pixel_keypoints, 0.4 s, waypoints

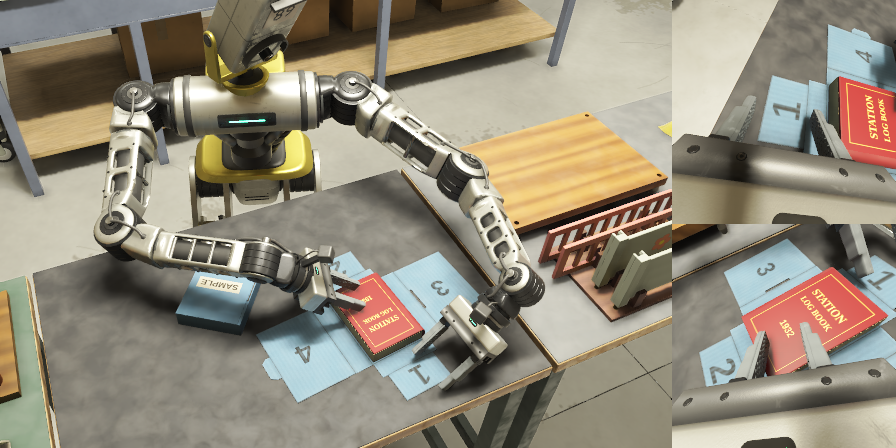R 35 133 1229, 78 32 53, 18 69 -70, 40. L 169 248 1143, -70 70 16, -51 -64 57, 68. Base. Camera 1804, 2 -71 -70

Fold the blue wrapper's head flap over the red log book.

R467583507513594508520630508 L641642513576681512606739513 B500500500
